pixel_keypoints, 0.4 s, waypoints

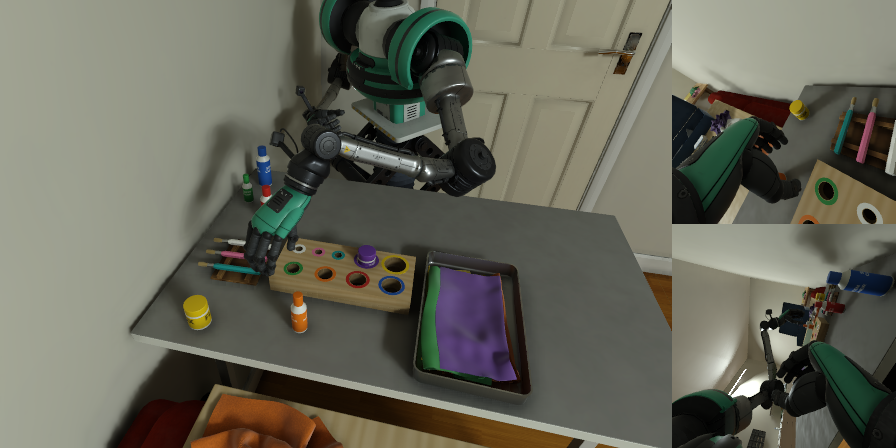R 2 -293 1130, 70 -5 -71, -54 61 -57, 18, tips 15 30 125, 21 63 125, 4 63 125, -13 63 121, -28 66 110. L -112 54 763, 0 79 62, 74 -42 53, 56, tips 15 -11 124, 21 -82 126, 4 -82 125, -13 -83 122, -28 -85 110. Base. Camera 630, 1 -79 -61

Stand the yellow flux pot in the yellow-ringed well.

R471352500t500500500i500500500m500500500r500499500l500499500 L361505468394568474352601468t500500500i500499500r500500500 B500500500
